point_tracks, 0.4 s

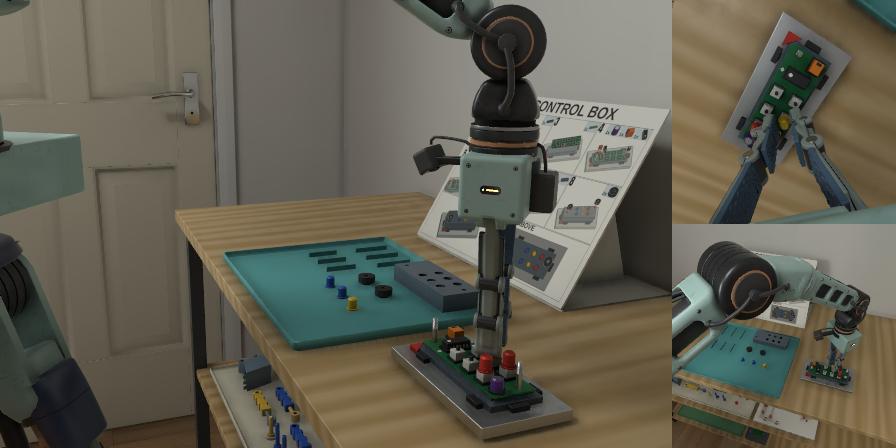R 158 107 706, 0 97 24, 41 -22 89, 17. Base. Camera 338, 0 -97 -24
0: (498.2, 213.2, 0.677)
1: (487.0, 335.7, 0.689)
2: (495.0, 322.7, 0.722)
base: (0.000, 0.000, 0.000)

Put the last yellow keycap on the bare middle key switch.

0: (489.6, 189.2, 0.684)
1: (477.2, 312.9, 0.691)
2: (488.1, 297.3, 0.734)
